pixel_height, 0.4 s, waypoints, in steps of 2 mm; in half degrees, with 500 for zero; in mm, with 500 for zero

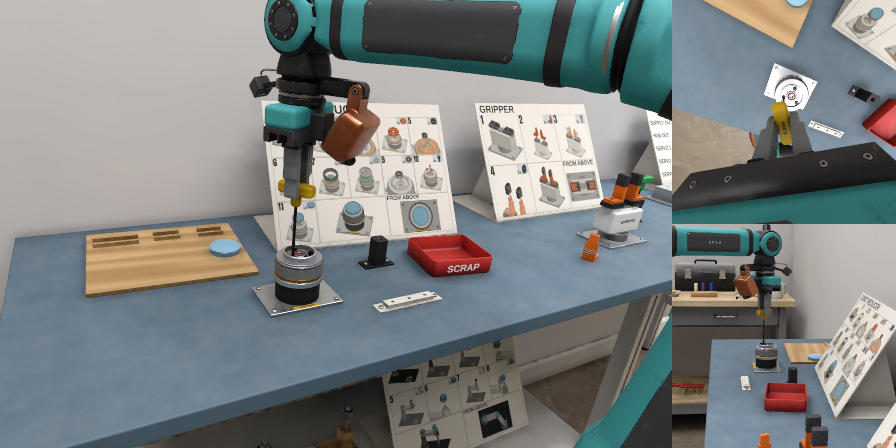R -39 218 677, 0 100 0, 46 0 89, 18. Camera 1258, 3 37 93, 100 -8 0

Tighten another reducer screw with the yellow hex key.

R295187520500482500490
